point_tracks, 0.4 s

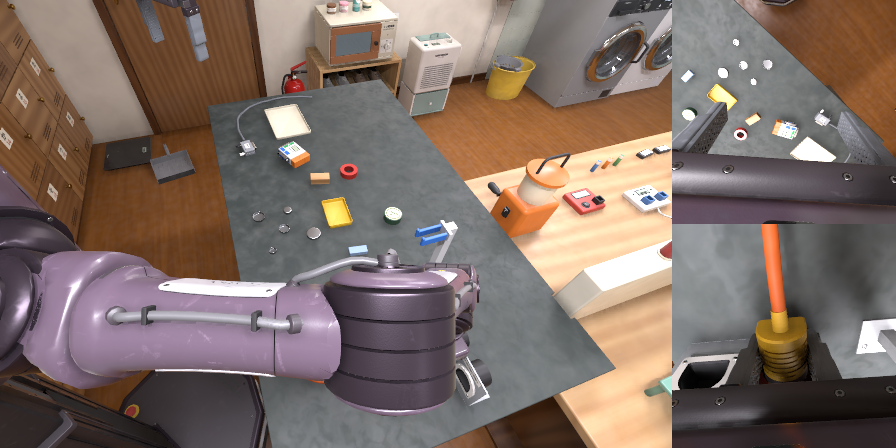R 210 261 728, 11 59 80, -32 -74 59, 39. L -282 -324 612, -3 63 78, -82 -46 34, 110. Base. Camera 771, 3 -63 -78
0: (442.0, 326.1, 0.632)
1: (440.9, 359.4, 0.711)
2: (427.2, 332.8, 0.746)
10: (151.0, -40.4, 0.519)
11: (153.8, 32.2, 0.634)
12: (202.1, 52.5, 0.590)
base: (0.000, 0.000, 0.000)

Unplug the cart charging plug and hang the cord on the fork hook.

0: (440.6, 327.0, 0.631)
1: (438.5, 358.1, 0.712)
2: (427.1, 335.8, 0.742)
10: (151.0, -40.4, 0.519)
11: (153.9, 32.2, 0.634)
12: (202.1, 52.4, 0.590)
